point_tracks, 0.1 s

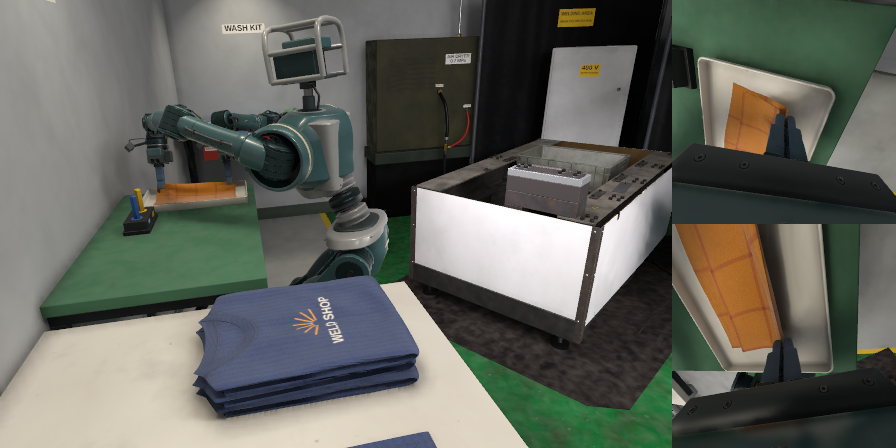R -368 -148 1550, 10 99 10, -18 -9 98, 2. L -589 -130 1514, 8 99 9, -17 -8 98, 3. Base. Camera 455, -4 -93 -36
0: (224.4, 145.2, 1.537)
1: (228.4, 180.1, 1.539)
2: (228.7, 180.2, 1.561)
10: (156.3, 148.6, 1.503)
11: (161.3, 184.5, 1.525)
12: (159.8, 184.4, 1.503)
base: (0.000, 0.000, 0.000)

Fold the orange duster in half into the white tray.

0: (224.7, 147.5, 1.545)
1: (228.7, 182.3, 1.548)
2: (229.0, 182.3, 1.567)
10: (157.1, 150.9, 1.509)
11: (162.0, 186.5, 1.534)
12: (160.5, 186.6, 1.509)
